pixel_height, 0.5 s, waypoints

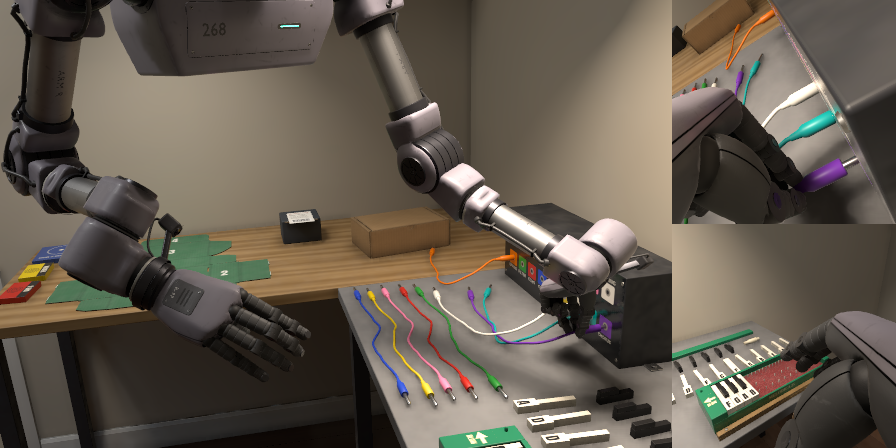R -105 344 676, 58 75 33, 68 -21 -71, 96, tips 15 -12 123, 26 105 124, 5 106 125, -16 106 122, -40 102 103. L 406 529 1005, 9 100 3, 26 0 -97, 2, tips 15 -34 125, 21 -51 126, 5 -51 126, -11 -40 66, -27 -37 59. Base. Camera 596, -2 29 96, 100 6 0

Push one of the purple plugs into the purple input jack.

R267334252t500500500i500500500m500500500r500500500 L574326067500500500498t506454474i498525487m500521486r500500495l500500495 B500500500
